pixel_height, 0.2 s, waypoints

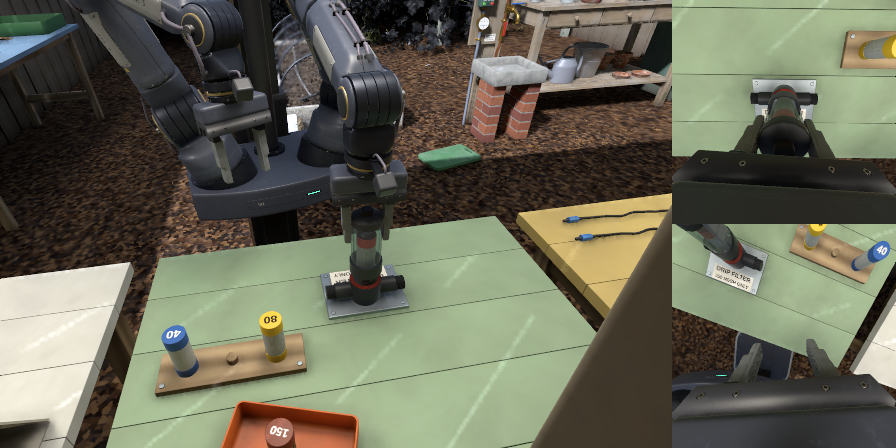R -164 327 606, 9 99 -12, -81 0 -59, 60. L 41 402 516, 0 100 0, -100 0 -10, 52. Base. Camera 559, -1 60 80, 100 2 0

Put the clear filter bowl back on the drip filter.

R245168232500499500500 L365234152500501500491 B500501500
